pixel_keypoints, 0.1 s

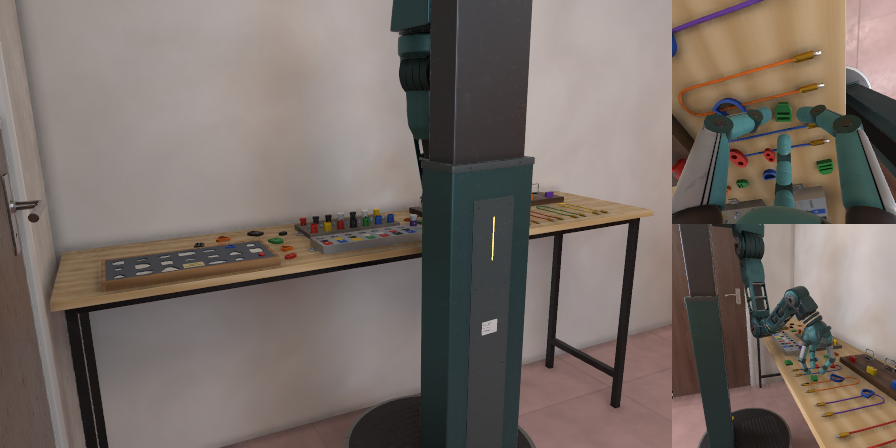R 475 -33 1701, 3 97 24, -37 23 -90, 36, tips 0 -26 153, 23 13 153, -23 13 153. Base. Camera 426, -3 -97 -24

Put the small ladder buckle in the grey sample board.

R649431501649484501647490501t500500500i500500500m500500500 B500500500
